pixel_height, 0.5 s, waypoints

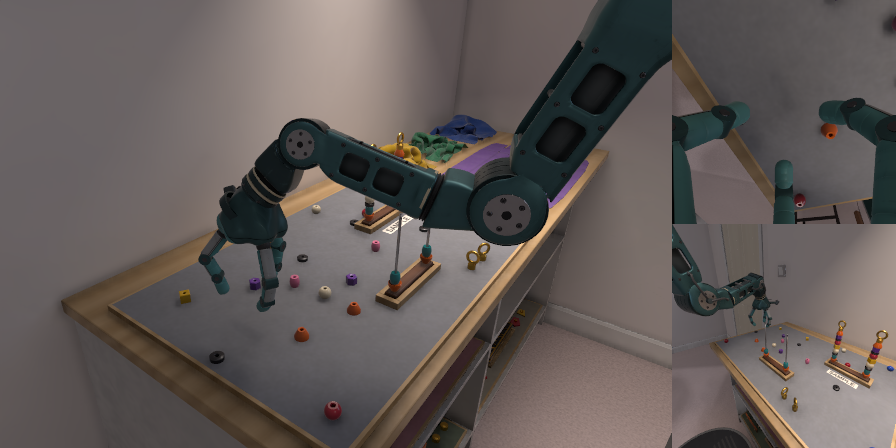R -119 414 612, -6 100 -4, 100 6 1, 68, tips 0 -42 150, 37 21 150, -37 21 150. Base. Camera 510, 1 44 90, 100 -2 0

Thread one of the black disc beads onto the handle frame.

R218332054501494498499t500501500i500500500m500500500 B500500500
